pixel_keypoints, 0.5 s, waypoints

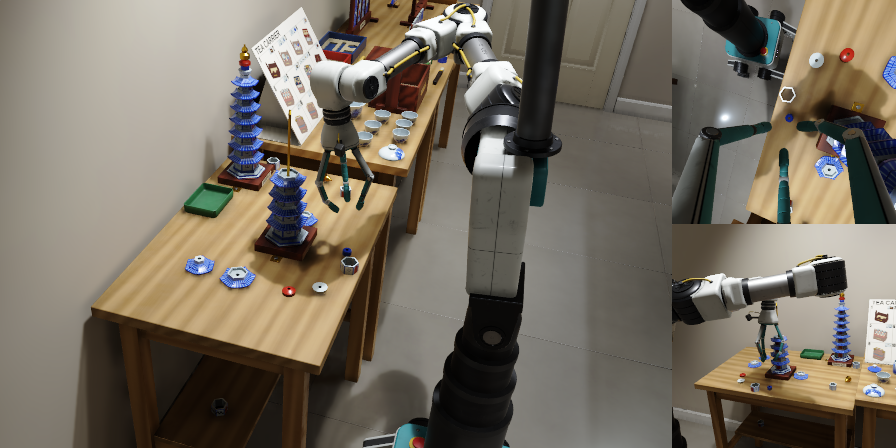R 26 -47 1580, 11 86 50, -86 -17 48, 44, tips 0 -28 200, 25 14 200, -24 14 199. Base. Camera 979, 6 -83 -55

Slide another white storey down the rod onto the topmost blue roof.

R505427489519506481506486499t500500500i500500500m500500500 B500500500
